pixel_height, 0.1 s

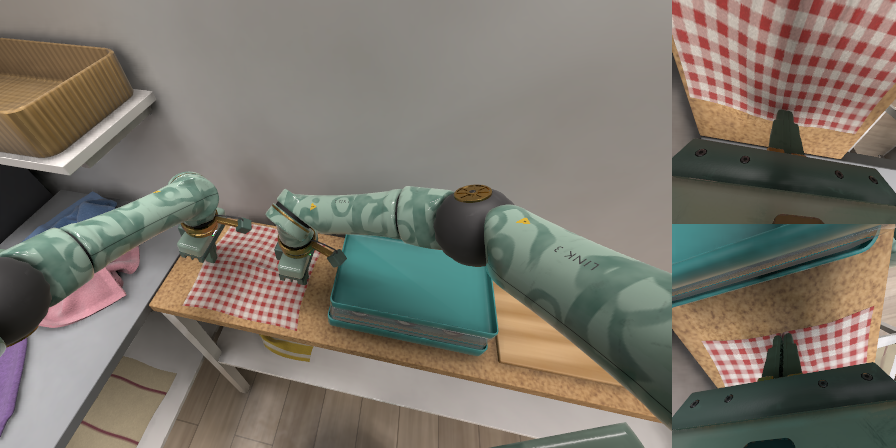R -73 609 357, 0 100 0, -23 0 -97, 2. L -286 602 408, -15 99 4, -23 1 -97, 0. Base. Head -8 50. Camera 622, 0 77 64, 100 0 0

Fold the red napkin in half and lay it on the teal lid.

R303278009500500500502 L209253025498500490530 B500500500
